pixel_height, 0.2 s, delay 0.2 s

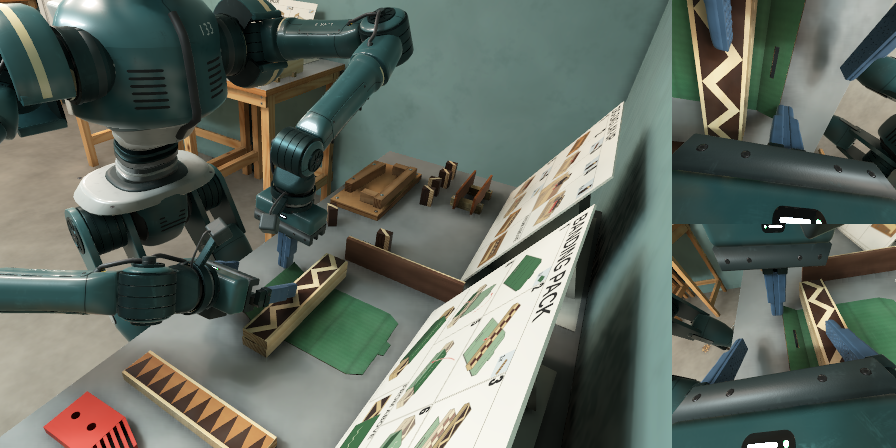R -94 459 538, 51 47 72, 84 -10 -53, 110. L -58 470 604, -9 99 6, -85 -10 52, 0. Base. Camera 500, 3 54 84, 100 -6 0

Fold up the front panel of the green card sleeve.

R257286022502500511499 L297259042499500499500 B500500500
